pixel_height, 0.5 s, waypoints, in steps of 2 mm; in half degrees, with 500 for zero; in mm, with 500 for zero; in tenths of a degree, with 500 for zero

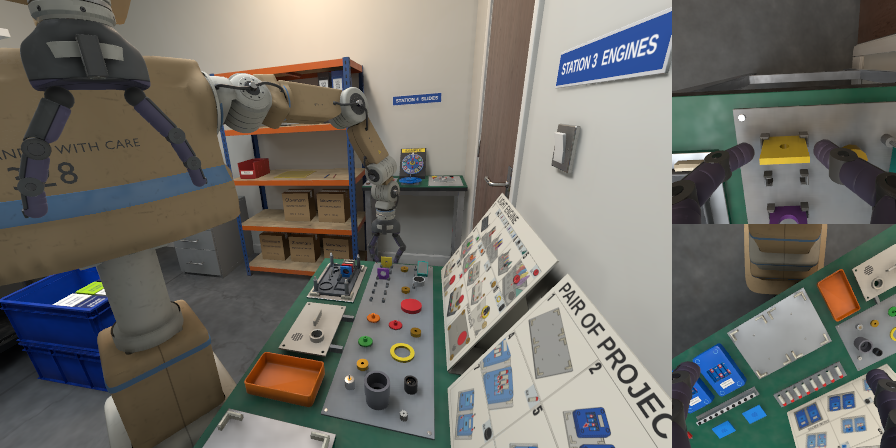R -227 59 319, 0 100 0, 75 0 66, 126, tips 0 -74 146, 0 74 147. L 138 471 922, 0 100 0, 96 0 -29, 46, tips 0 31 146, 0 -31 147. Base. Camera 1287, -2 34 94, 100 7 0

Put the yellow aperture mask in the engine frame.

R126186614500500500500 L385258408500500500487t500493500i500507500 B500500500
